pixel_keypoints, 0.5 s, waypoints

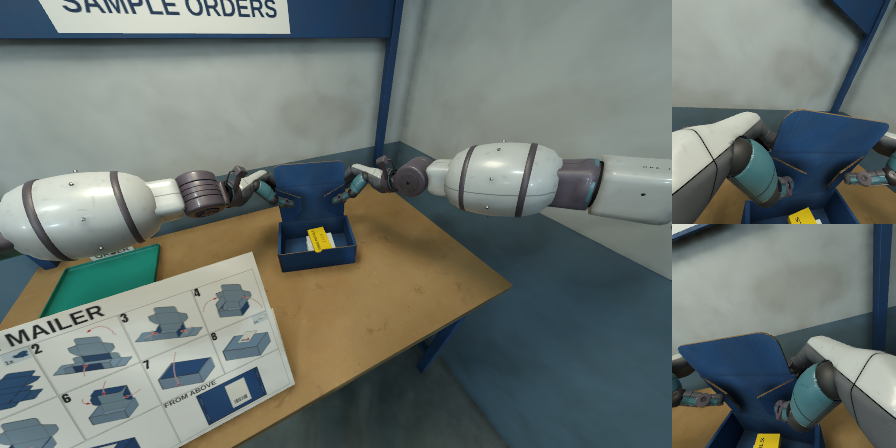R 0 -90 709, -75 54 38, -16 -71 69, 10, tips 21 41 151, 30 70 153, 6 73 153. L -144 -76 688, 71 37 60, 20 71 -68, 11, tips 21 -41 152, 30 -71 153, 6 -73 153. Base. Head 3 40. Camera 565, 0 -77 -64

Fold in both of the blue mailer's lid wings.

R529420499499458505498452495t501504500i500496500m501497500 L416432501453465507452458496t500496500i500503501m500504500 B500500500
